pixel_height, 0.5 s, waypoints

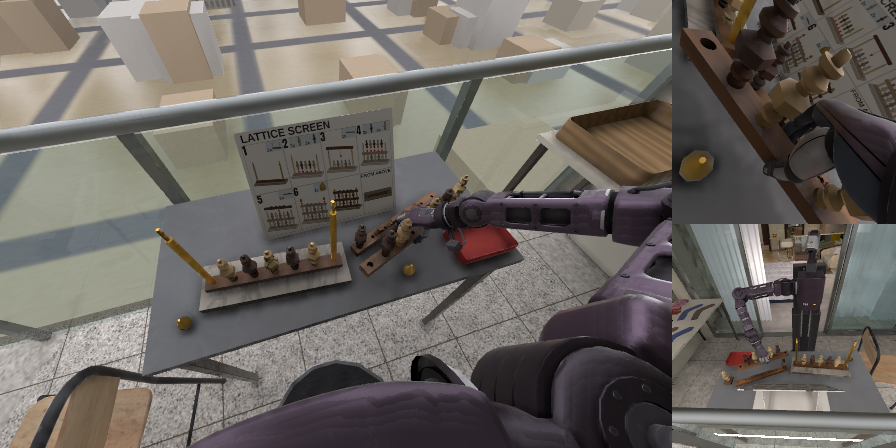R 197 553 354, 0 100 1, -83 -1 56, 32, tips 14 22 106, 18 64 107, 3 69 105, -12 54 105, -24 62 92. Base. Head -15 54. Camera 623, 0 81 58, 100 0 0

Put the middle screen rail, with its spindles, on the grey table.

R409243015500500500485t501530489i499483497m500500500r502489496l501500499 B500500500
